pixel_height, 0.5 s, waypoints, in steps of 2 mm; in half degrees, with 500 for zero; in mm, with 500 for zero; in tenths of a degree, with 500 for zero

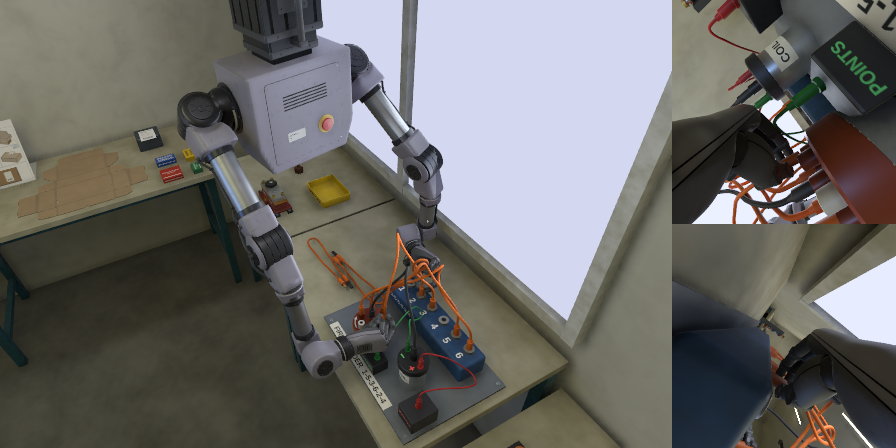R 201 1053 951, -41 1 -91, 91 -3 -41, 8, tips 12 38 124, 22 62 125, 5 60 126, -12 43 55, -28 40 51. L 73 1023 806, 40 2 92, -92 -1 40, 6, tips 11 -34 124, 21 -57 125, 5 -55 127, -12 -43 55, -28 -41 51. Base. Camera 1983, -4 64 77, 100 6 0

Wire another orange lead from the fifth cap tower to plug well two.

R419286460503500502492t510545470i498476489m500476486r500500500l500500500 L379318478500500504516t504508500i501490500m500488498r500503510l501503508 B500500500
